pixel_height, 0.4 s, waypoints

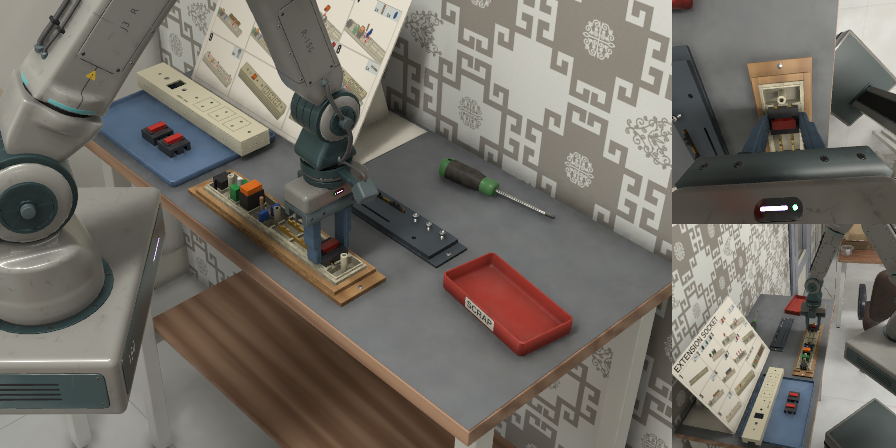R -24 912 1158, 0 100 0, -76 0 -65, 40. Base. Camera 951, -1 60 80, 100 1 0

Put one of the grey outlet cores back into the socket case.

R328245041500500500514 B500500500
